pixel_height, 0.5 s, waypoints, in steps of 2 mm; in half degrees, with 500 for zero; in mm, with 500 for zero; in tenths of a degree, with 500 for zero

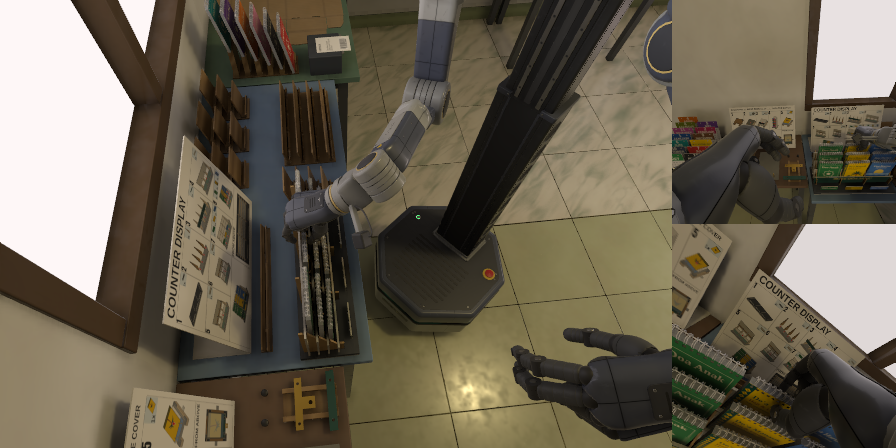R -79 736 379, -15 99 -1, -99 -15 -3, 9, tips 15 30 124, 16 65 125, 7 44 70, -10 40 64, -21 38 58. L 231 464 101, -29 83 48, 91 9 40, 57, tips 15 -11 124, 24 -82 125, 6 -83 125, -10 -40 66, -22 -39 60. Base. Camera 1750, -1 87 49, 100 1 0

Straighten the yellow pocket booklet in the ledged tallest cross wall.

R305221542500500500501t500499500i500500500m500500503r500500502l500501501 L549347643500500500501t500500500m500500500l500500500 B500500500
